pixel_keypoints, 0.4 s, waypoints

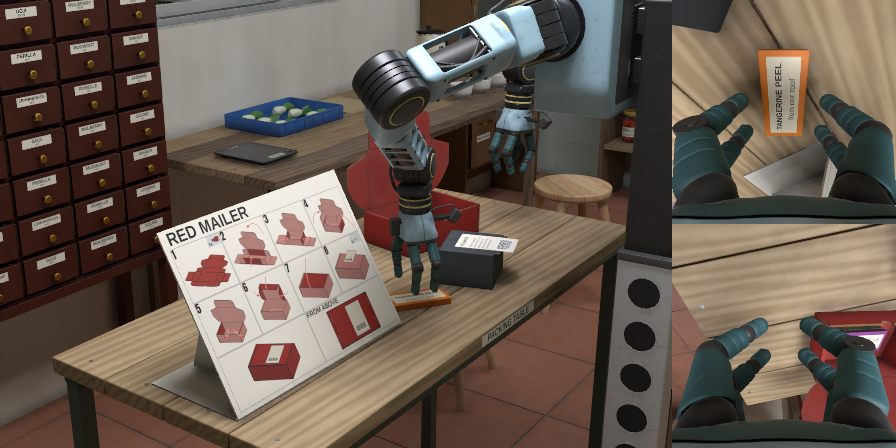R 394 -130 2157, -6 96 26, -73 14 -67, 30, tips 18 -23 131, 19 23 131, -19 23 131, -19 -23 131. L 150 100 1792, 4 94 34, 31 31 -90, 68, tips 18 42 131, 19 -42 131, -19 -42 131, -19 42 131. Base. Camera 739, -1 -94 -33

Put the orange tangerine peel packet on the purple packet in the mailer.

R678334500680411501665414499t500500500i500501500m500501500r500500500 L578516507588619506570591509t500501500i500500500m500499500r500501500 B500500500
